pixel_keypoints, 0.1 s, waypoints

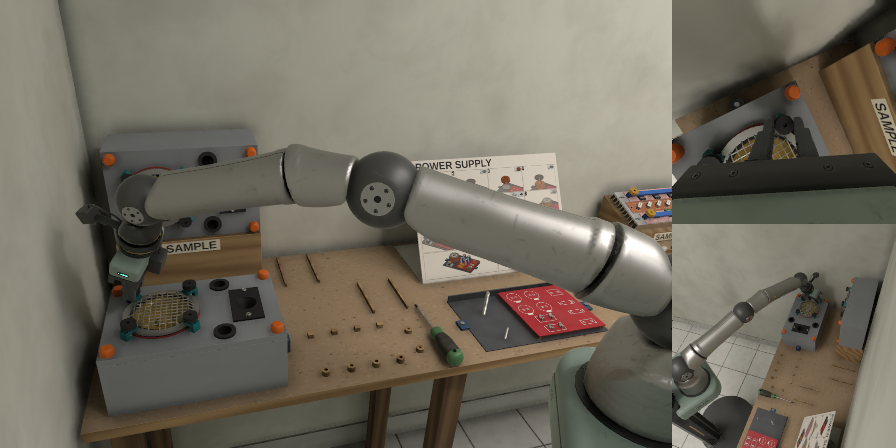R -362 113 890, -34 67 67, 12 -67 73, 24. Base. Camera 670, 4 -89 -45

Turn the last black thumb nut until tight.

R303528499288599504308586496 B500500500
